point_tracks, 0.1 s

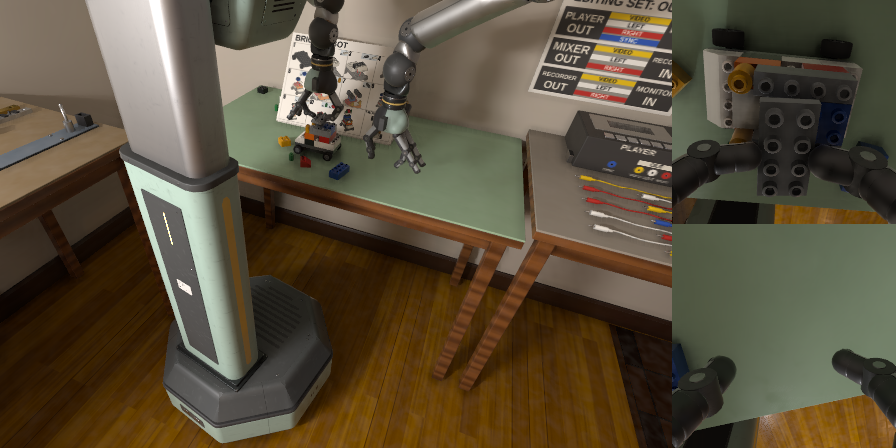R 133 -181 1009, -6 77 63, 84 38 -38, 60, tips 0 -39 145, 23 99 132, 0 38 146, -23 103 129. L -48 -311 1093, -7 77 63, 94 26 -22, 25, tips 0 23 129, 23 -78 145, 0 -20 130, -23 -87 142. Base. Camera 1299, 7 -78 -63
0: (390.6, 115.0, 0.934)
1: (370.8, 152.6, 1.025)
2: (396.8, 161.6, 0.994)
3: (0.000, -0.039, 0.145)
4: (0.023, 0.099, 0.132)
5: (0.000, 0.038, 0.146)
6: (-0.023, 0.103, 0.129)
10: (320.5, 76.8, 1.017)
11: (325.8, 119.8, 1.088)
12: (311.7, 116.7, 1.098)
13: (0.000, 0.023, 0.129)
14: (0.023, -0.078, 0.145)
15: (0.000, -0.020, 0.130)
16: (-0.023, -0.087, 0.142)
base: (0.000, 0.000, 0.000)

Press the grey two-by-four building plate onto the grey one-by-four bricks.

0: (390.6, 115.0, 0.934)
1: (370.7, 152.5, 1.025)
2: (396.8, 161.6, 0.994)
3: (0.000, -0.040, 0.145)
4: (0.023, 0.103, 0.128)
6: (-0.023, 0.102, 0.130)
10: (329.2, 80.7, 1.021)
11: (332.0, 122.7, 1.093)
12: (322.4, 120.6, 1.100)
13: (0.000, 0.013, 0.124)
15: (0.000, -0.006, 0.123)
16: (-0.023, -0.088, 0.140)
